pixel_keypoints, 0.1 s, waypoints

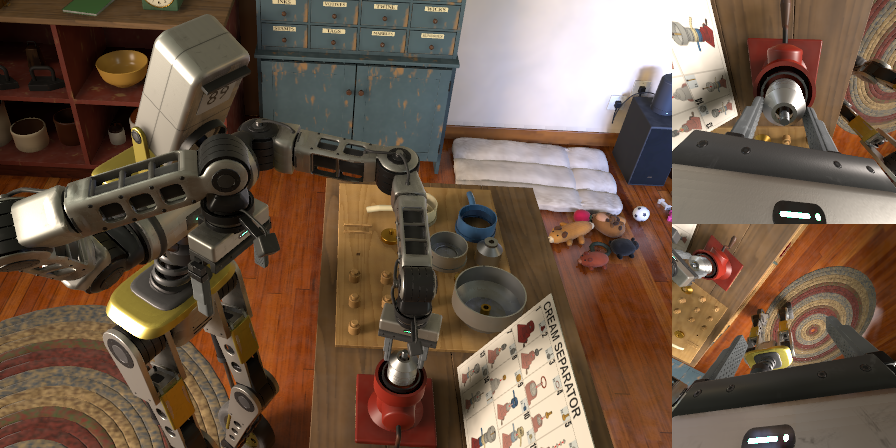R -147 83 969, -4 75 66, -57 52 -63, 110. L 136 265 1330, -4 75 66, -97 -20 16, 56. Base. Camera 2036, 4 -75 -66

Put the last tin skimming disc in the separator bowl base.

R393491499 L573640503549693503584706503 B500500500
